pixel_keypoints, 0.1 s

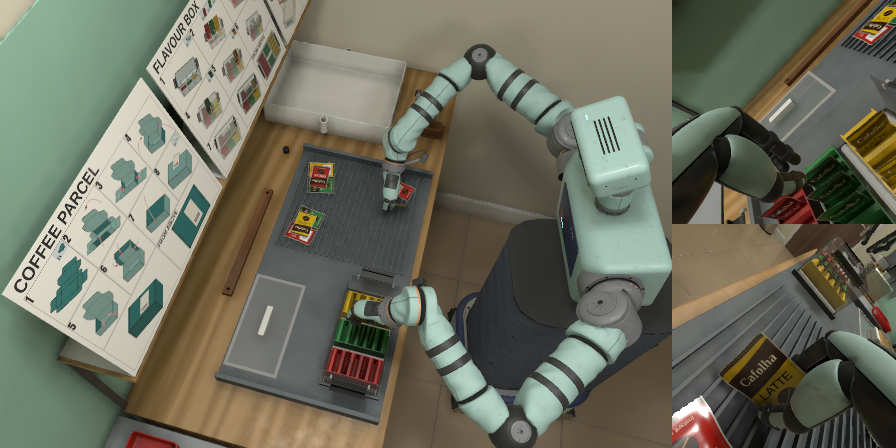R 152 -50 1576, -2 52 85, -26 82 -51, 11, tips 13 20 105, 18 42 105, 3 44 106. L 64 218 1265, -4 50 87, 97 22 -8, 9, tips 13 -28 104, 18 -49 107, 3 -50 105. Base. Camera 1343, 2 -52 -85

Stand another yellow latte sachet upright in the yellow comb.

R557435500553468498551477502t500507500i500499500m500498500 L532606487535639488520634488t500500500i501496499m500500500
